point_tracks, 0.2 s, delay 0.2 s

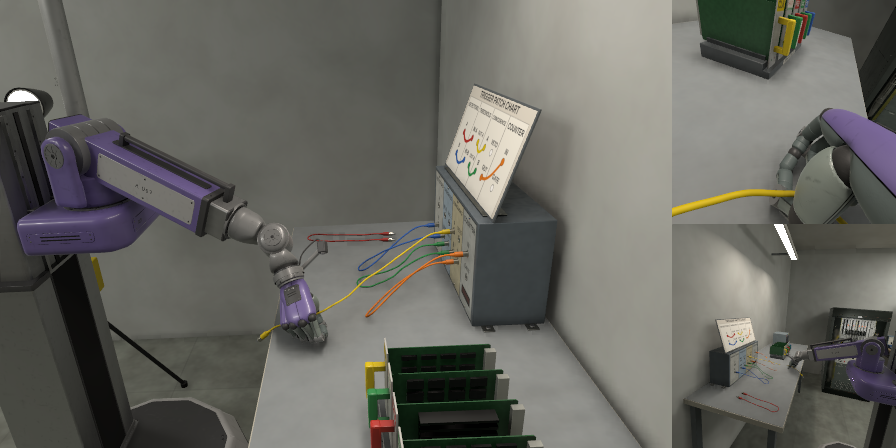R -20 236 989, 47 82 33, 0 37 -93, 0, tips 18 41 103, 20 50 101, 7 33 70, -8 29 64, -17 31 57. Base. Camera 589, -5 -93 -37
0: (295.6, 293.5, 0.950)
1: (325.0, 336.1, 0.998)
2: (324.8, 342.0, 0.980)
3: (0.018, 0.041, 0.103)
4: (0.020, 0.050, 0.101)
5: (0.007, 0.033, 0.070)
6: (-0.008, 0.029, 0.064)
7: (-0.017, 0.031, 0.057)
base: (0.000, 0.000, 0.000)

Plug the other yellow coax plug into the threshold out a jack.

0: (300.0, 295.5, 0.941)
1: (329.5, 338.4, 0.990)
2: (329.4, 344.3, 0.971)
3: (0.019, 0.052, 0.096)
4: (0.022, 0.040, 0.093)
5: (0.007, 0.032, 0.071)
6: (-0.008, 0.029, 0.063)
7: (-0.016, 0.031, 0.057)
